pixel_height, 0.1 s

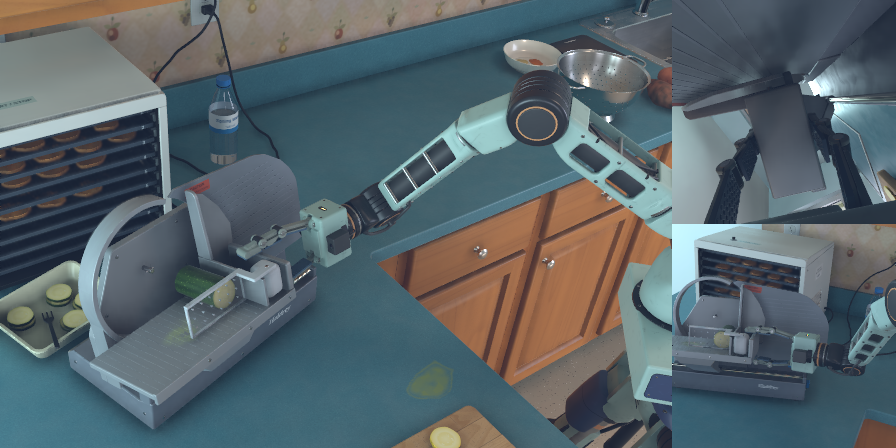R -63 897 1044, -75 5 -66, 19 97 -13, 65. Camera 1069, 5 60 80, 100 -8 0

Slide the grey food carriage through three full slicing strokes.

R276253172500500500495
